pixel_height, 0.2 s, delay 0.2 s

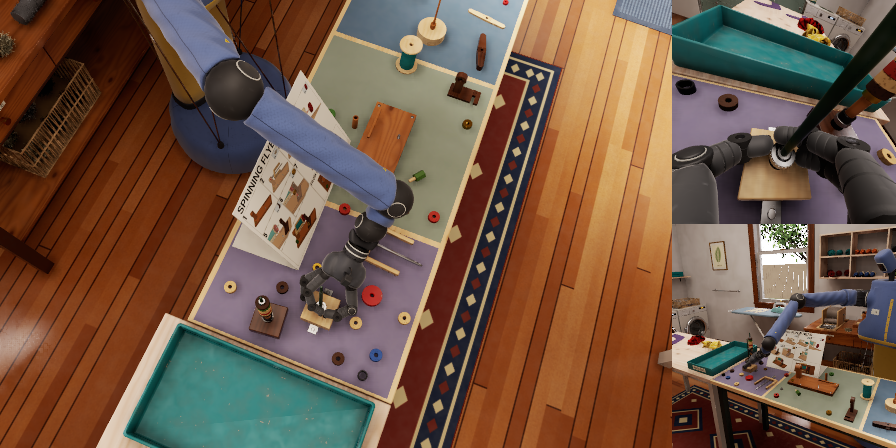R 1 1382 301, -47 58 -66, -88 -26 40, 12, tips 0 -24 159, 15 -2 155, -15 24 161. Base. Camera 1430, 3 93 36, 100 -3 0

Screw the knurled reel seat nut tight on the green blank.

R317311048500500500538t500488500i500540503m500509499 B500500500
